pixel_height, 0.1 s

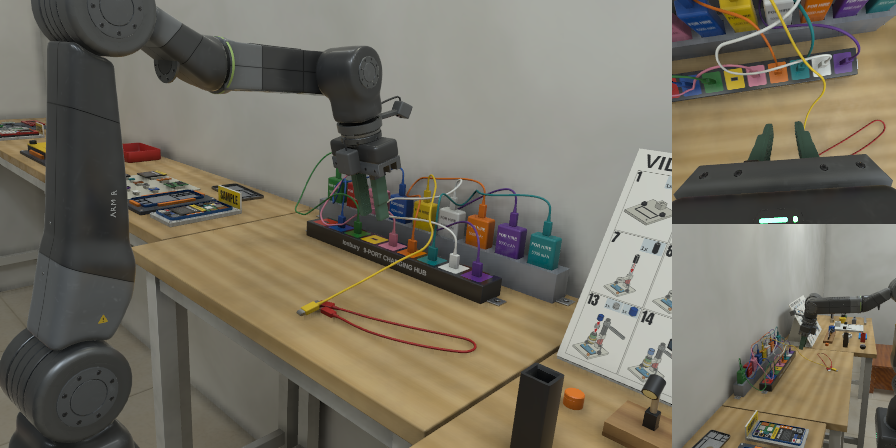R 71 258 923, 21 97 11, 63 -5 -78, 30. Base. Camera 385, 1 29 96, 100 -4 0

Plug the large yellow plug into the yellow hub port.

R363226107482502523500 B500500500
